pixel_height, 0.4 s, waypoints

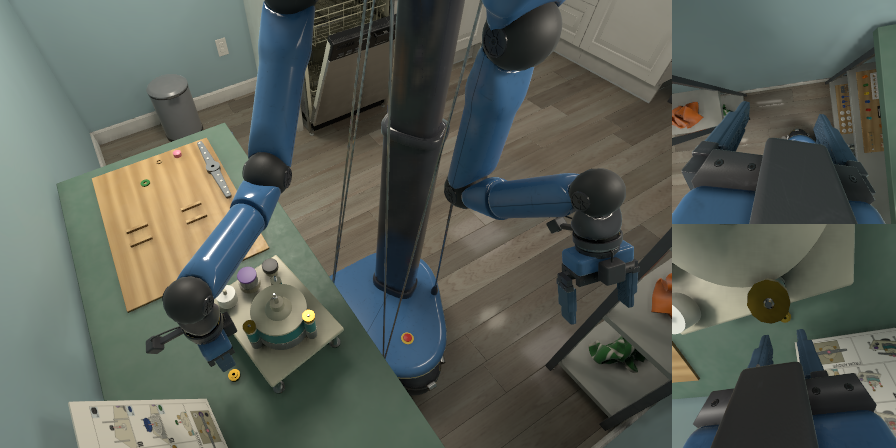R -259 818 334, 0 100 0, 56 0 -83, 37. L 436 692 362, 23 88 -41, -96 15 -22, 94. Base. Camera 930, -3 78 63, 100 4 0

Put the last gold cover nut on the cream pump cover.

R233372014 L596305237 B500500500
